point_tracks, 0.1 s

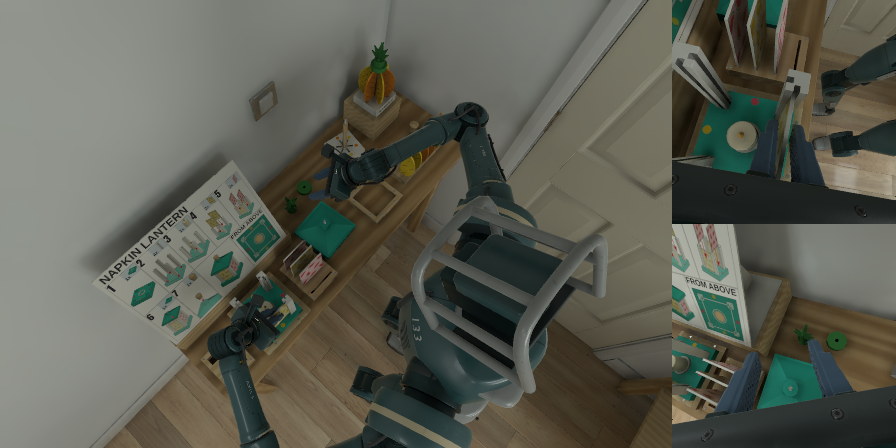R -52 -99 1117, -67 17 73, 18 -91 38, 50. L -159 238 1108, 39 -10 92, 75 62 -25, 14. Base. Camera 1247, 1 -39 -92
0: (346.3, 173.9, 1.030)
1: (312.7, 197.2, 1.104)
2: (318.0, 174.1, 1.131)
10: (248.3, 328.5, 0.998)
11: (279.3, 317.8, 1.104)
12: (270.2, 309.2, 1.112)
base: (0.000, 0.000, 0.000)

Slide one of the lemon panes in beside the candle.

10: (248.3, 328.5, 0.998)
11: (280.5, 319.0, 1.102)
12: (269.1, 308.2, 1.113)
